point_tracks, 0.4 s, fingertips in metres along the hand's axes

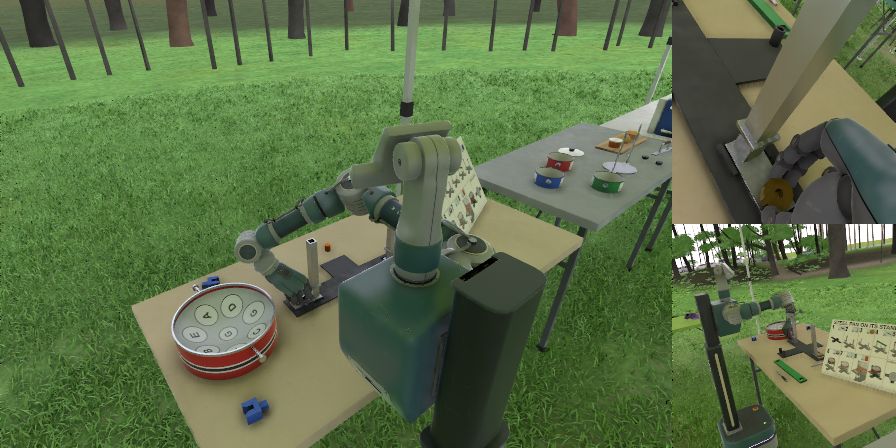R -110 214 1170, 8 76 65, 94 16 -30, 23, tips 15 27 124, 24 64 125, 6 65 125, -10 40 65, -21 39 59. Base. Camera 822, -1 -85 -52
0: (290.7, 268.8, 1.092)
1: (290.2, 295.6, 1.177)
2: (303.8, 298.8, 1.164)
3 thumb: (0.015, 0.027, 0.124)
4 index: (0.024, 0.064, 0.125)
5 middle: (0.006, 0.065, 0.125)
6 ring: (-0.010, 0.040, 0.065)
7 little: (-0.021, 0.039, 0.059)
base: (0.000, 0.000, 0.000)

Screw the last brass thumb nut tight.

0: (288.7, 268.9, 1.094)
1: (292.9, 295.9, 1.176)
2: (300.3, 298.9, 1.165)
3 thumb: (0.018, 0.056, 0.113)
4 index: (0.022, 0.050, 0.120)
5 middle: (0.006, 0.051, 0.119)
6 ring: (-0.010, 0.040, 0.061)
7 little: (-0.020, 0.039, 0.055)
